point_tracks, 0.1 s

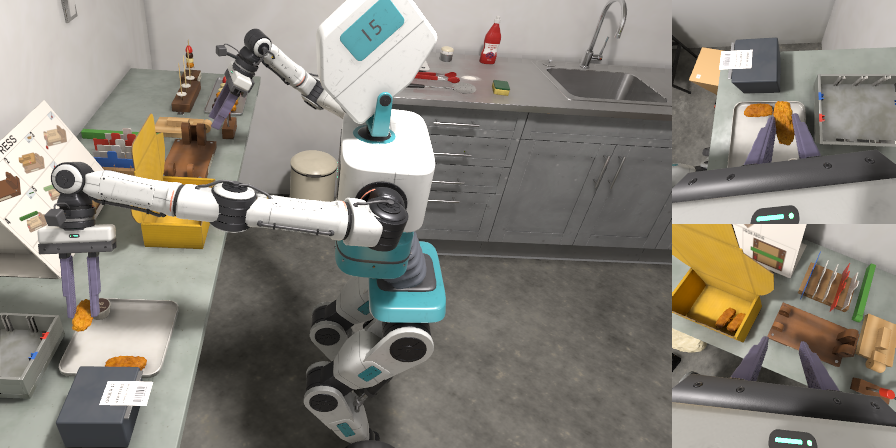R -358 -310 1568, -54 75 37, -29 -58 76, 57. L -495 169 1036, 1 99 14, -98 3 -19, 30. Base. Camera 1750, 8 -81 -59
0: (233.4, 84.2, 1.523)
1: (215.9, 124.3, 1.538)
2: (212.9, 113.1, 1.597)
10: (78.1, 249.0, 1.020)
11: (68.8, 310.0, 1.032)
12: (96.3, 308.4, 1.041)
base: (0.000, 0.000, 0.000)

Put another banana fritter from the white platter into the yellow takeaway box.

0: (233.5, 84.2, 1.523)
1: (215.9, 124.3, 1.538)
2: (212.9, 113.1, 1.596)
10: (77.7, 248.5, 1.020)
11: (68.5, 309.6, 1.031)
12: (95.9, 308.0, 1.040)
